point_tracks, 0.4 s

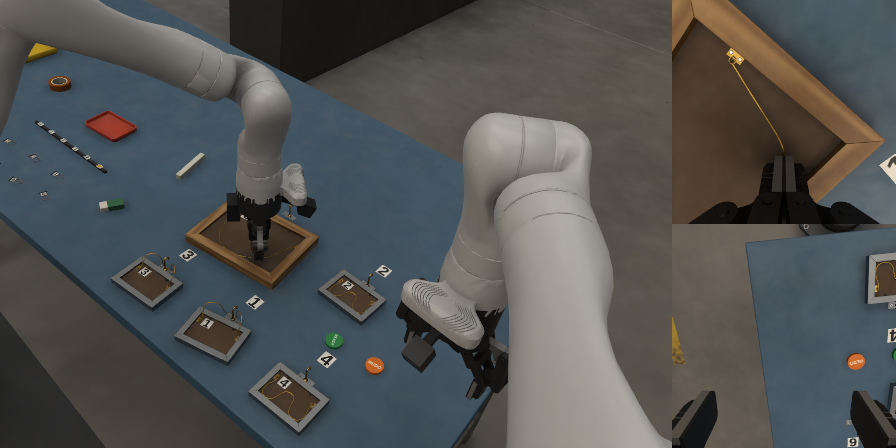R 130 169 723, -11 73 67, -72 -53 46, 85. L -140 45 1070, -11 73 67, 15 68 -72, 0. Camera 807, 11 -73 -67
0: (467.6, 298.8, 0.642)
1: (478.4, 391.5, 0.698)
2: (408.6, 336.2, 0.747)
10: (258.1, 196.8, 0.990)
11: (257.1, 252.0, 1.063)
12: (256.5, 244.0, 1.078)

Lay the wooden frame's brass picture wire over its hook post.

0: (467.6, 298.8, 0.642)
1: (478.4, 391.6, 0.698)
2: (408.6, 336.2, 0.747)
10: (264.7, 176.3, 0.979)
11: (262.2, 233.3, 1.053)
12: (263.8, 225.6, 1.067)
